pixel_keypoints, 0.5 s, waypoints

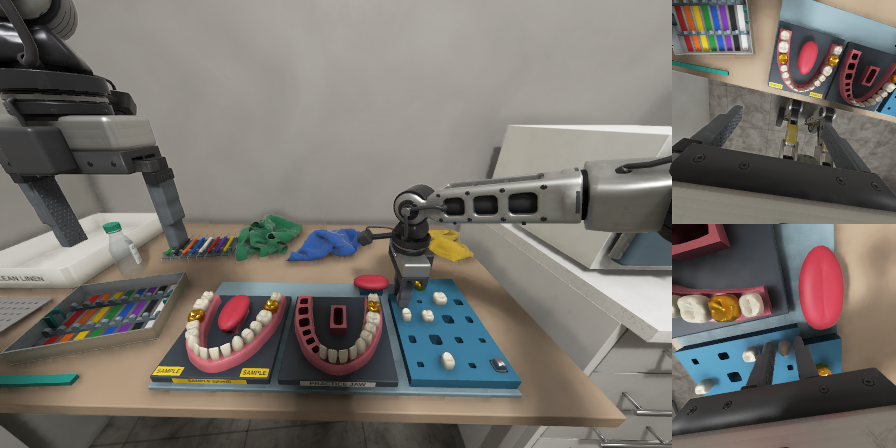R 139 154 480, 0 90 43, 1 -43 90, 27. L -241 12 253, 0 90 43, 100 0 -1, 110. Base. Camera 394, 0 -90 -43

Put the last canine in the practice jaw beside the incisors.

R572528493565606520563596470 L234339500
